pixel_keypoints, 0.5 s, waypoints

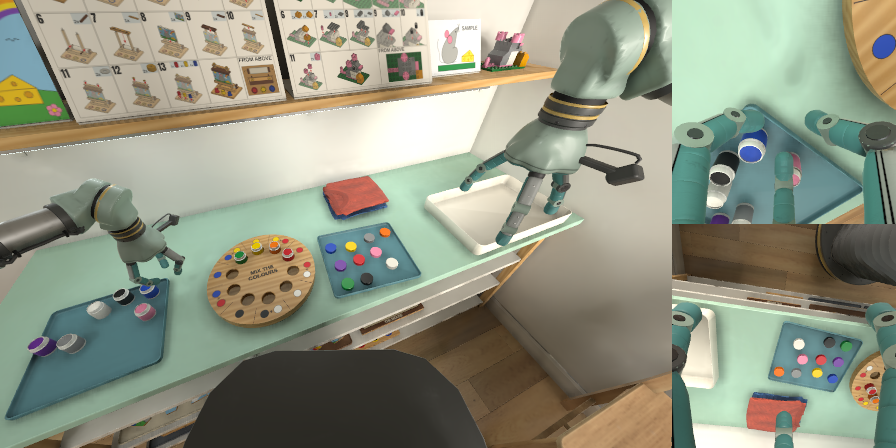R 301 -29 414, 0 72 69, -100 1 -1, 142, tips 0 -82 147, 71 41 147, -71 41 147. L -457 127 625, 0 72 69, 100 -6 6, 41, tips 0 29 146, 24 -14 146, -25 -14 146. Base. Camera 1381, 0 -72 -69

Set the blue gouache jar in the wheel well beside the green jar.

R710378499712474500622475500 L272538464317581470289583469t500500500i501500500m500500500 B500500500
